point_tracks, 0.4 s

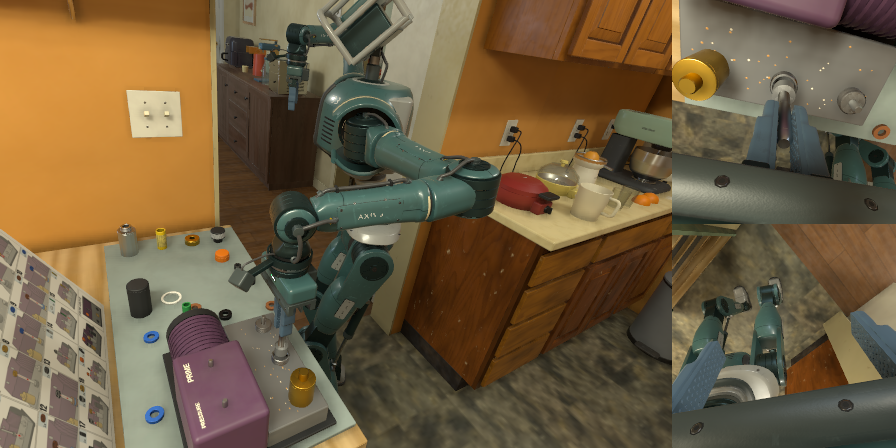R -146 -412 1265, -13 87 47, -2 -48 88, 110. L -90 171 633, -14 87 48, -51 -47 72, 11. Base. Camera 604, 13 -87 -47
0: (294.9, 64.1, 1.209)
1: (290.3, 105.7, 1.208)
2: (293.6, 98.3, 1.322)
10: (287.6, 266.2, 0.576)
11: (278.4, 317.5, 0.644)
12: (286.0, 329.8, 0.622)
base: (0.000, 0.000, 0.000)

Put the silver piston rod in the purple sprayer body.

0: (294.9, 64.0, 1.209)
1: (290.2, 105.7, 1.208)
2: (293.5, 98.3, 1.323)
10: (287.1, 272.5, 0.582)
11: (278.6, 323.4, 0.649)
12: (285.1, 334.2, 0.629)
